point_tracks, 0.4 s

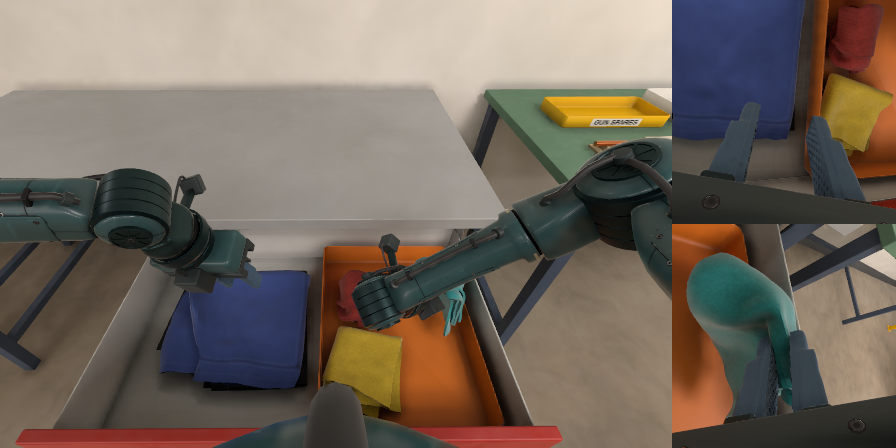R 201 107 599, 68 -1 73, 58 -59 -55, 10. L -144 83 487, 24 47 85, 97 -2 -26, 36. Base. Head 0 43. Camera 639, 0 -73 -68
0: (409.9, 291.1, 0.512)
1: (436.9, 284.6, 0.608)
2: (449.5, 276.5, 0.591)
10: (190.6, 245.5, 0.385)
11: (256.6, 278.5, 0.479)
12: (223.4, 277.8, 0.494)
base: (0.000, 0.000, 0.000)
head: (-0.001, 0.751)

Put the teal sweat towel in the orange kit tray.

0: (407.6, 293.5, 0.519)
1: (436.9, 285.7, 0.612)
2: (447.5, 278.5, 0.597)
10: (190.5, 245.9, 0.385)
11: (256.5, 278.9, 0.480)
12: (223.4, 278.1, 0.494)
